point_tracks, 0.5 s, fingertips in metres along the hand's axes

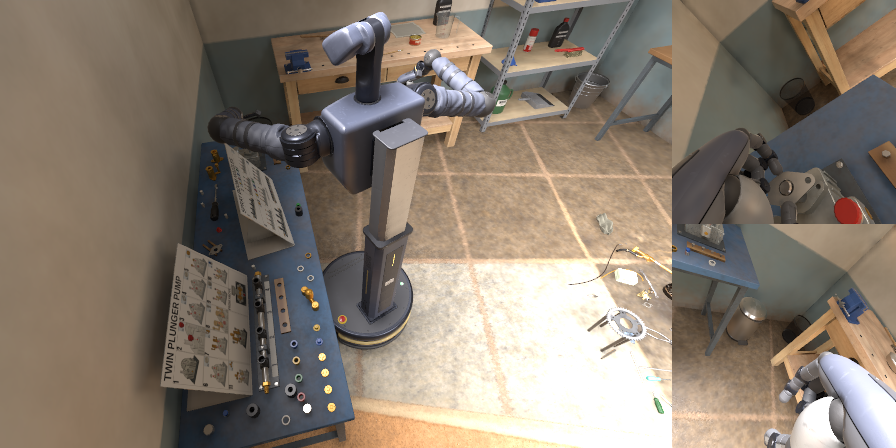R 321 -608 1543, 4 63 78, -86 -37 35, 18, tips 15 24 124, 15 70 125, 6 43 74, -10 41 66, -21 39 59. L -440 -428 1590, 6 61 79, 28 75 -60, 18, tips 17 -24 107, 17 -69 108, 6 -44 67, -10 -42 59, -21 -41 54. Base. Camera 1860, -4 -63 -77
0: (404.8, 71.8, 1.450)
1: (405.3, 97.5, 1.536)
2: (398.0, 95.7, 1.550)
3 thumb: (0.015, 0.024, 0.124)
4 index: (0.015, 0.070, 0.125)
5 middle: (0.006, 0.043, 0.074)
6 ring: (-0.010, 0.041, 0.066)
7 little: (-0.021, 0.039, 0.059)
10: (239.1, 115.6, 1.495)
11: (246.8, 138.9, 1.579)
12: (245.9, 134.5, 1.602)
13 thumb: (0.017, -0.024, 0.107)
14 index: (0.017, -0.069, 0.108)
15 middle: (0.006, -0.044, 0.067)
16 ring: (-0.010, -0.042, 0.059)
17 little: (-0.021, -0.041, 0.054)
base: (0.000, 0.000, 0.000)

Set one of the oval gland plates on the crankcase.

0: (404.9, 71.8, 1.450)
1: (405.4, 97.6, 1.537)
2: (398.0, 95.7, 1.550)
4 index: (0.015, 0.069, 0.125)
10: (239.8, 118.1, 1.506)
11: (247.3, 141.0, 1.590)
12: (246.5, 136.9, 1.611)
13 thumb: (0.017, -0.026, 0.106)
14 index: (0.017, -0.066, 0.107)
16 ring: (-0.010, -0.042, 0.058)
